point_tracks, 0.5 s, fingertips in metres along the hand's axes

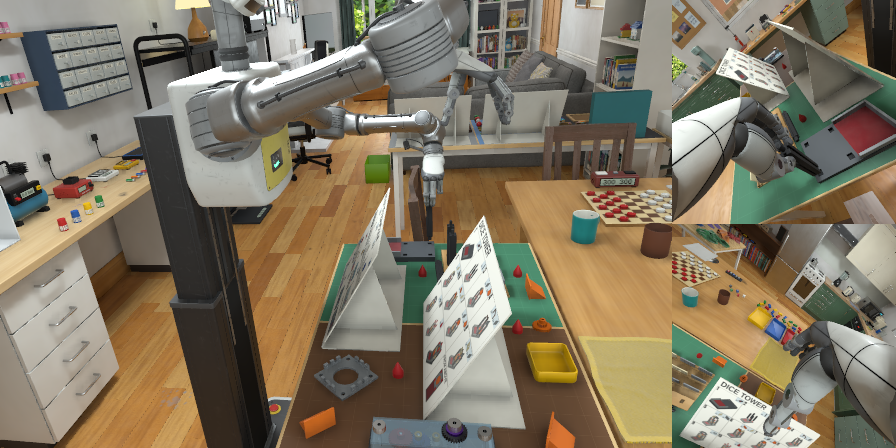R 293 -225 1042, 8 91 40, 98 -1 -18, 104, tips 9 -10 133, 25 112 135, 7 113 135, -11 113 131. L 302 -75 1584, 9 92 38, 12 -39 91, 15, tips 16 -36 133, 25 -66 135, 7 -67 135, -11 -47 60. Base. Camera 769, -8 -91 -40
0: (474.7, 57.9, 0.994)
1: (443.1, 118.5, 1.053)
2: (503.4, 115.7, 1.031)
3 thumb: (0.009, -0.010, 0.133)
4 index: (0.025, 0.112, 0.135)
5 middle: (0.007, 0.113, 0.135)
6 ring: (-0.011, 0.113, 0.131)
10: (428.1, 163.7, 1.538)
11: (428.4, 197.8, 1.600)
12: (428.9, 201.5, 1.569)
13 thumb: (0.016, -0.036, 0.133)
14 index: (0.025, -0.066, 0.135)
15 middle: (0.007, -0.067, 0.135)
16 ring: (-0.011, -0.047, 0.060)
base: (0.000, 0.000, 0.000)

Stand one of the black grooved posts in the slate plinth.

0: (475.3, 58.1, 0.993)
1: (443.5, 118.7, 1.053)
2: (503.9, 116.0, 1.030)
10: (428.7, 166.3, 1.540)
11: (428.8, 200.9, 1.596)
12: (429.1, 203.1, 1.578)
13 thumb: (0.018, -0.054, 0.127)
14 index: (0.024, -0.058, 0.132)
15 middle: (0.007, -0.059, 0.131)
16 ring: (-0.011, -0.046, 0.060)
